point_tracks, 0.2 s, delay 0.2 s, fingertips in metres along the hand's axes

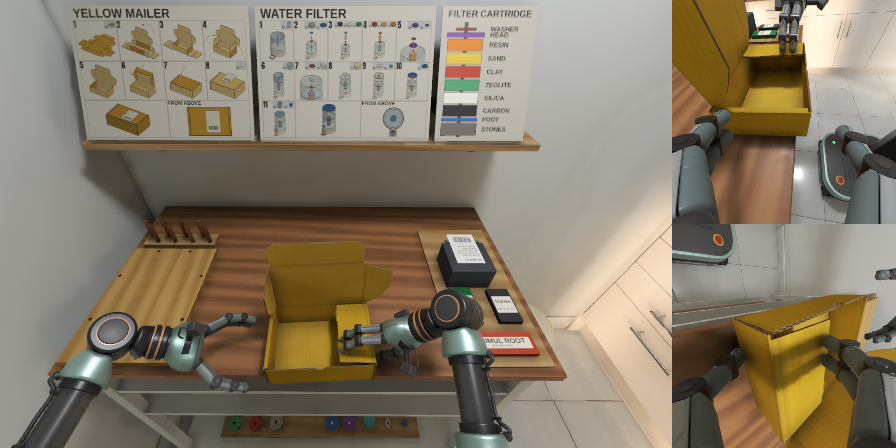R 58 279 658, -67 52 53, -74 -49 -46, 83, tips 0 -50 145, 12 49 147, -12 49 146. L -191 267 623, 84 30 45, 9 74 -67, 116, tips 0 67 145, 12 -66 147, -12 -66 147. Base. Head 0 41. Camera 1563, 0 -75 -66
0: (404.9, 331.9, 0.595)
1: (377.2, 356.3, 0.681)
2: (344.7, 342.4, 0.634)
3 thumb: (0.000, -0.050, 0.145)
4 index: (0.012, 0.049, 0.147)
5 middle: (-0.012, 0.049, 0.146)
10: (181.9, 343.9, 0.569)
11: (239.5, 386.8, 0.578)
12: (246.9, 319.7, 0.669)
13 thumb: (0.000, 0.067, 0.145)
14 index: (0.012, -0.066, 0.147)
15 middle: (-0.012, -0.066, 0.147)
base: (0.000, 0.000, 0.000)
head: (0.000, 0.720)

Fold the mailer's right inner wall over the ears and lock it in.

0: (404.9, 331.9, 0.595)
1: (377.0, 356.3, 0.682)
2: (344.8, 342.6, 0.635)
4 index: (0.012, 0.048, 0.147)
5 middle: (-0.012, 0.049, 0.147)
10: (185.0, 340.9, 0.602)
11: (240.1, 383.8, 0.595)
12: (248.8, 315.8, 0.697)
13 thumb: (0.000, 0.073, 0.146)
14 index: (0.012, -0.072, 0.147)
15 middle: (-0.012, -0.071, 0.147)
